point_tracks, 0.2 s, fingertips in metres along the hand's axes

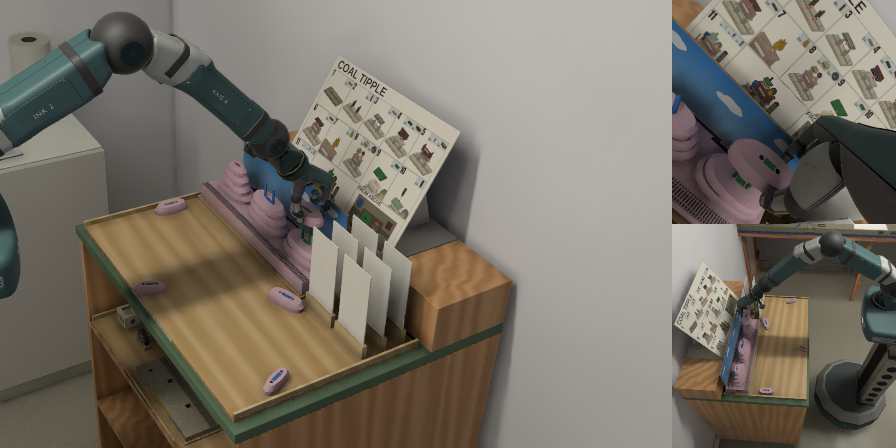R -47 -20 1880, -4 85 52, 82 -27 50, 25, tips 15 18 124, 15 70 125, 6 45 62. Camera 1161, 7 -84 -54
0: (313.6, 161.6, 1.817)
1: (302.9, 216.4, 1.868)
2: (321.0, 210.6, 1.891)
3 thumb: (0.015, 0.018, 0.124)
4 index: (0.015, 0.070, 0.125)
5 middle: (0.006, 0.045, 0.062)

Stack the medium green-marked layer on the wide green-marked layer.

0: (314.5, 162.7, 1.818)
1: (306.5, 216.3, 1.874)
2: (318.6, 212.5, 1.888)
3 thumb: (0.016, 0.028, 0.123)
4 index: (0.016, 0.061, 0.123)
